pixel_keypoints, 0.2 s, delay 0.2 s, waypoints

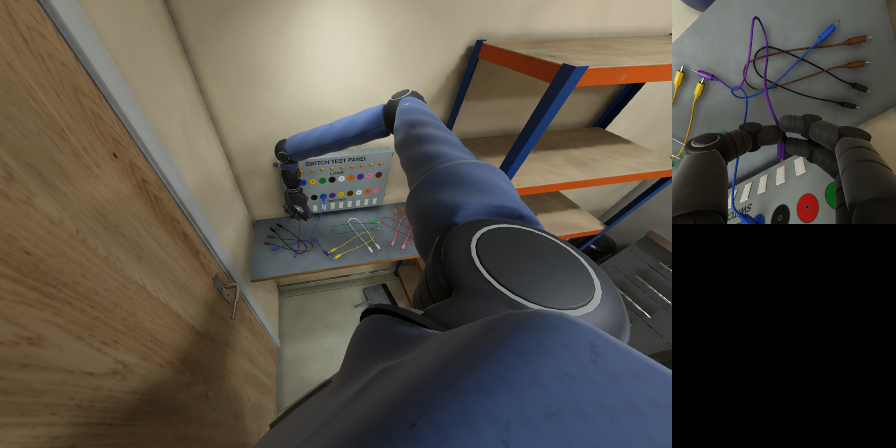R -176 -32 1097, 2 64 76, -89 -34 31, 0, tips 0 -13 158, 15 3 160, -15 12 160. Base. Head -44 46. Camera 913, 0 -69 -73

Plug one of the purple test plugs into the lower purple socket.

R472447450476477455473476452t500520486i500485490m500482490 B500500500
